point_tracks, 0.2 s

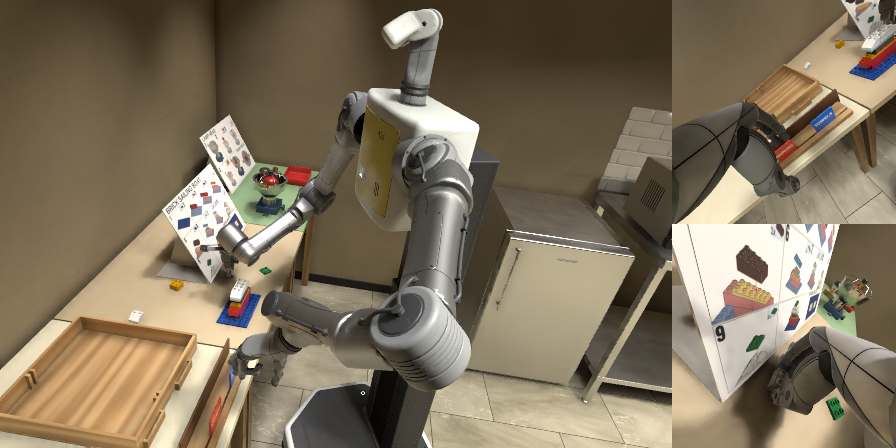R -381 166 1553, -11 87 49, -15 -50 85, 25, tips 15 29 134, 25 71 135, 7 70 135, -11 44 66. L -172 340 984, -11 87 48, 97 20 -14, 58, tips 12 -14 134, 25 -87 136, 6 -88 135, -11 -44 71. Base. Camera 951, 11 -87 -48
0: (227.6, 241.1, 1.495)
1: (227.4, 273.6, 1.534)
2: (228.2, 266.0, 1.573)
3: (0.015, 0.029, 0.134)
4: (0.025, 0.071, 0.135)
5: (0.007, 0.070, 0.135)
6: (-0.011, 0.044, 0.066)
10: (260.1, 334.3, 0.926)
11: (274.9, 378.4, 0.979)
12: (242.3, 369.7, 0.990)
13: (0.012, -0.014, 0.134)
14: (0.025, -0.087, 0.136)
15: (0.006, -0.088, 0.135)
16: (-0.011, -0.044, 0.071)
base: (0.000, 0.000, 0.000)

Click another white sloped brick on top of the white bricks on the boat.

0: (227.6, 241.0, 1.494)
1: (227.5, 272.2, 1.540)
2: (228.1, 267.1, 1.566)
3: (0.019, 0.065, 0.120)
4: (0.023, 0.051, 0.128)
5: (0.006, 0.052, 0.127)
6: (-0.011, 0.045, 0.063)
13: (0.012, -0.013, 0.134)
15: (0.006, -0.088, 0.136)
16: (-0.011, -0.044, 0.070)
